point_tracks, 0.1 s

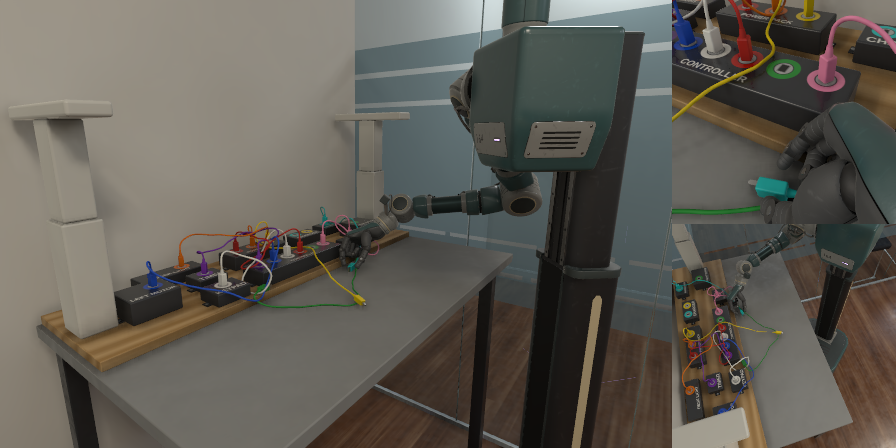R 43 111 1173, -28 89 -35, -89 -10 45, 15, tips 15 26 125, 15 68 125, 6 43 74, -10 40 66, -21 39 60. Base. Camera 402, -1 -97 -23
0: (360.7, 224.3, 1.215)
1: (355.4, 262.6, 1.165)
2: (344.5, 260.9, 1.181)
3: (0.015, 0.026, 0.125)
4: (0.015, 0.068, 0.125)
5: (0.006, 0.043, 0.074)
6: (-0.010, 0.040, 0.066)
7: (-0.021, 0.039, 0.060)
base: (0.000, 0.000, 0.000)

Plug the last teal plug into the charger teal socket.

0: (360.8, 226.3, 1.217)
1: (356.3, 264.7, 1.167)
2: (345.3, 263.1, 1.183)
3: (0.014, 0.026, 0.125)
4: (0.014, 0.068, 0.126)
7: (-0.021, 0.038, 0.059)
